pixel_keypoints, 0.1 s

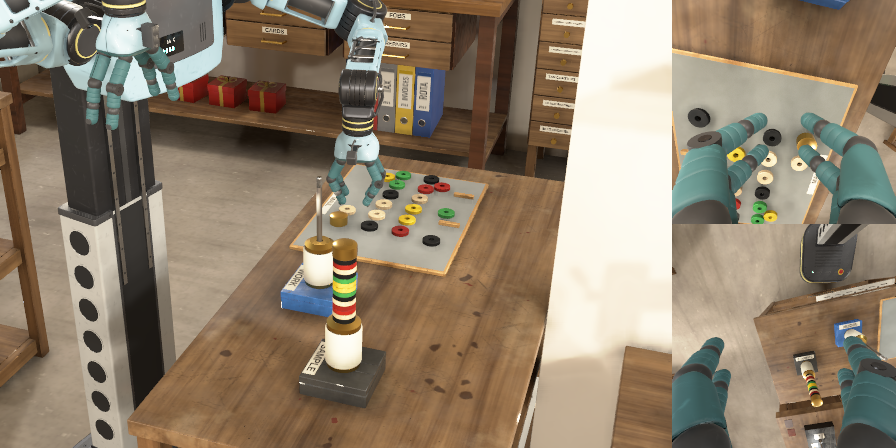R -291 -174 1385, -1 88 47, 52 -40 76, 112, tips 19 -66 131, 19 66 131, -19 66 131, -19 -66 131. L 39 -58 1889, -2 89 46, -99 -9 13, 31, tips 19 24 131, 19 -24 131, -19 -24 131, -19 23 131. Base. Camera 953, 1 -88 -47

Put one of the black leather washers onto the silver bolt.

R291197500267340500328298500t500500500i500500500m500500500r500500500 L530386531515465530542469529t500500500i500500500m500500500r500500500 B500500500
